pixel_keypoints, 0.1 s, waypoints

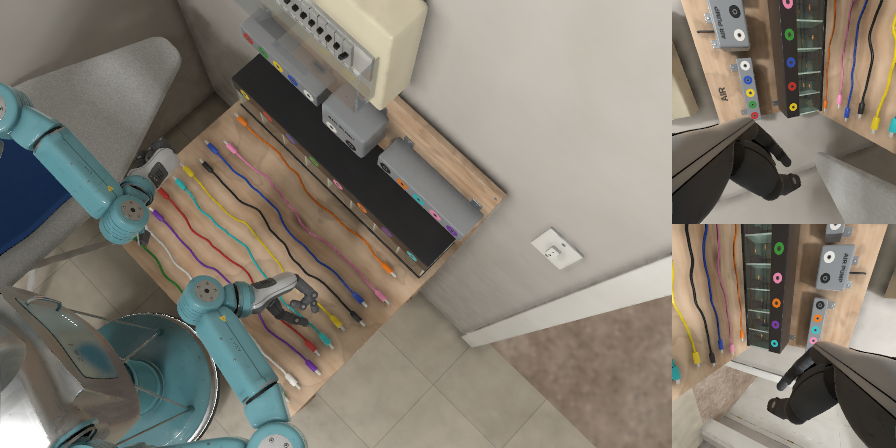R -53 170 1243, 61 63 48, 62 -76 19, 6, tips 15 31 124, 15 62 125, 6 44 74. L -375 -148 1320, -48 -46 75, -79 59 -15, 6, tips 15 -31 124, 15 -62 125, 6 -44 74. Base. Camera 1486, 0 -24 -97

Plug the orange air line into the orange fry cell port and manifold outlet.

R431580517467643516477624517t500499500i499501500m500500499 L334430516310401515323387516t499501500i499499500m500500499 B500500500
